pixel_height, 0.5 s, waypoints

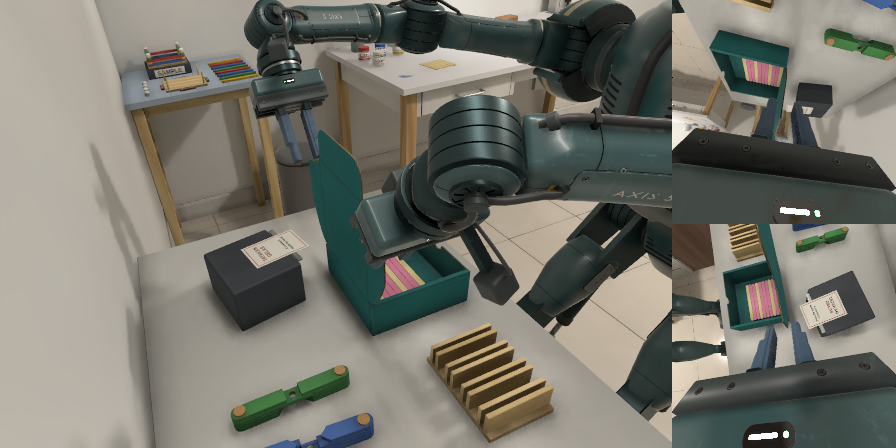R -69 299 662, 23 81 -55, -92 0 -39, 22. L 36 308 406, -23 81 54, -92 -1 -38, 22. Base. Camera 494, -4 55 83, 100 7 0

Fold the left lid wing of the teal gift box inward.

R311173167500501500486 L380261158500500500478 B500500500
